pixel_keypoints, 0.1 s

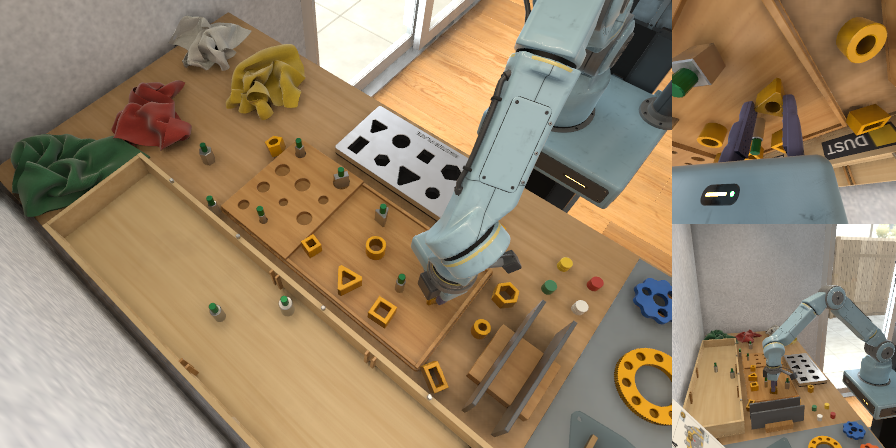R 168 114 732, 3 50 87, 41 78 -47, 31. Base. Camera 737, -3 -50 -87

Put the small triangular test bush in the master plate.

R617556499600595489606611509 B500500500
